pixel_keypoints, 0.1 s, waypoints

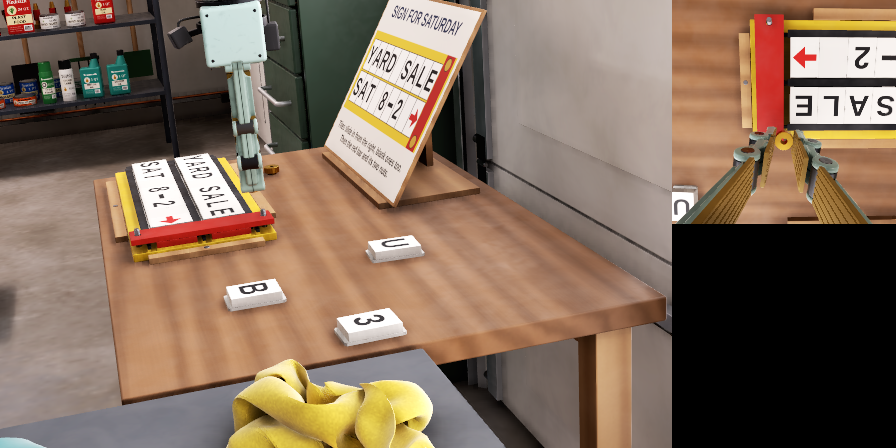R -121 -74 1471, 10 94 33, -12 -31 94, 24. Camera 456, -9 -95 -30

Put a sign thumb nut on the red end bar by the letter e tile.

R400309490410437496409432481
